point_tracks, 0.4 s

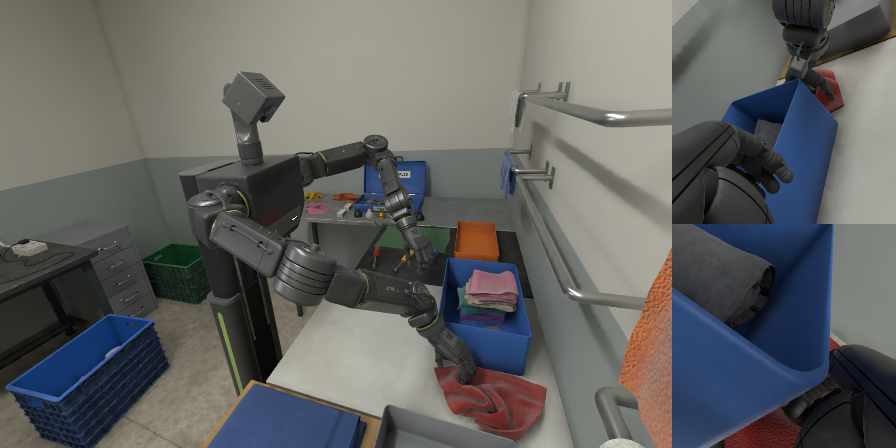R 278 343 735, 9 92 38, 84 13 -52, 45, tips 12 11 105, 18 68 105, 3 68 106, -10 68 102, -23 70 91. L 239 127 935, 12 94 31, -38 -25 89, 44, tips 12 -11 105, 18 -67 105, 3 -68 105, -10 -68 102, -23 -70 92. Base. Camera 1447, -9 -92 -38
0: (454.9, 327.3, 0.690)
1: (438.3, 362.5, 0.752)
2: (466.6, 372.7, 0.718)
3: (0.012, 0.011, 0.105)
4: (0.018, 0.068, 0.105)
5: (0.003, 0.068, 0.106)
6: (-0.010, 0.068, 0.102)
7: (-0.023, 0.070, 0.091)
10: (412.5, 227.8, 0.897)
11: (408.0, 261.2, 0.963)
12: (420.8, 269.0, 0.906)
13: (0.012, -0.011, 0.105)
14: (0.018, -0.067, 0.105)
15: (0.003, -0.068, 0.105)
16: (-0.010, -0.068, 0.102)
17: (-0.023, -0.070, 0.092)
base: (0.000, 0.000, 0.000)

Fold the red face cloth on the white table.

0: (454.4, 329.0, 0.692)
1: (437.8, 363.9, 0.754)
2: (466.2, 374.2, 0.720)
3: (0.012, 0.010, 0.104)
5: (0.004, 0.068, 0.106)
6: (-0.010, 0.067, 0.102)
7: (-0.023, 0.069, 0.092)
10: (412.6, 227.7, 0.897)
11: (408.0, 261.1, 0.963)
12: (420.9, 269.0, 0.905)
13: (0.013, -0.011, 0.105)
